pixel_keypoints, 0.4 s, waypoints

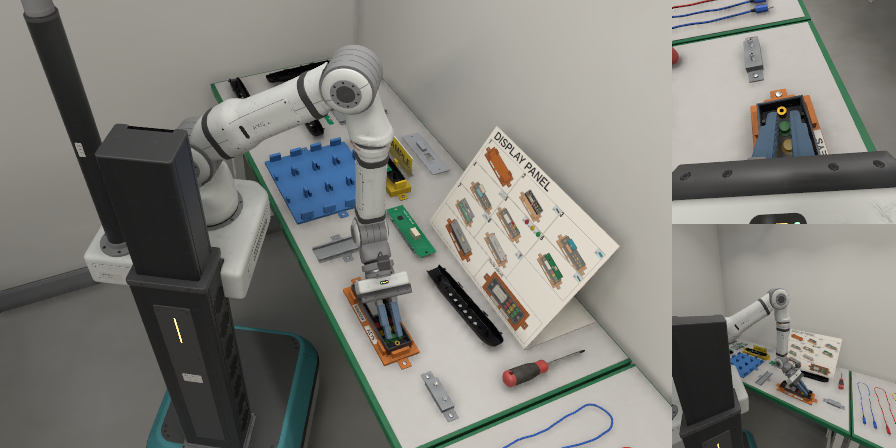R 122 230 1317, 22 97 -14, -96 19 -19, 13. Base. Camera 1127, 0 -71 -70

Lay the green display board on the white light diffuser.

R543578499566656500546663498 B500500500
